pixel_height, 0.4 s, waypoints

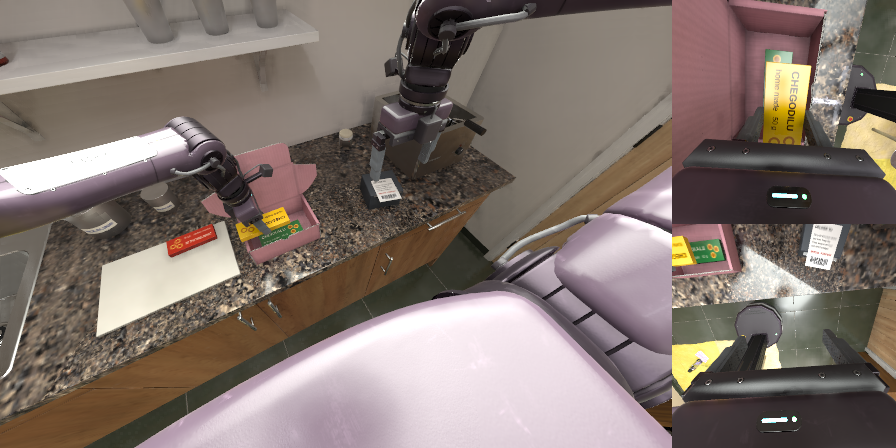R 130 297 361, 0 100 0, 89 0 45, 110. L -206 507 371, 18 98 9, 46 -1 -89, 55. Base. Camera 631, 0 81 58, 100 0 0

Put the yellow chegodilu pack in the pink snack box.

R399164334 L274213124501501500496
